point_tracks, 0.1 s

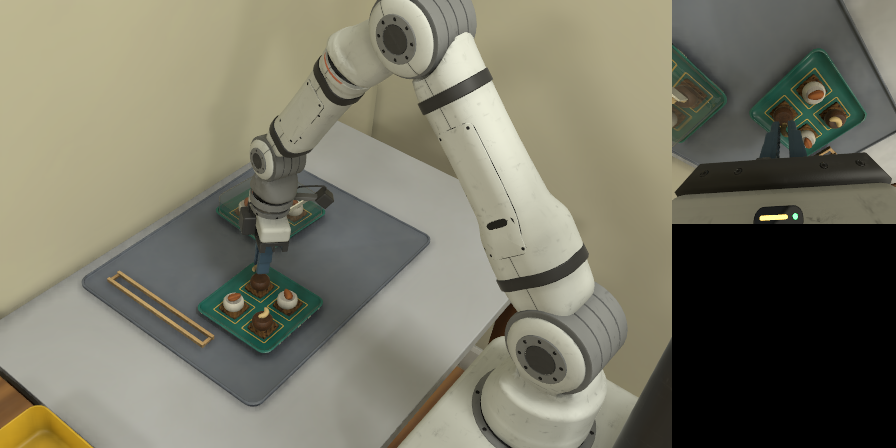R -127 68 1303, -17 77 62, 26 64 -72, 11. Base. Camera 1774, 7 -76 -65
0: (268.8, 207.8, 1.229)
1: (258.8, 256.7, 1.314)
2: (262.3, 268.9, 1.292)
base: (0.000, 0.000, 0.000)

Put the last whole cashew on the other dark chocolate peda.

0: (269.0, 208.6, 1.231)
1: (259.1, 257.8, 1.315)
2: (262.4, 269.2, 1.295)
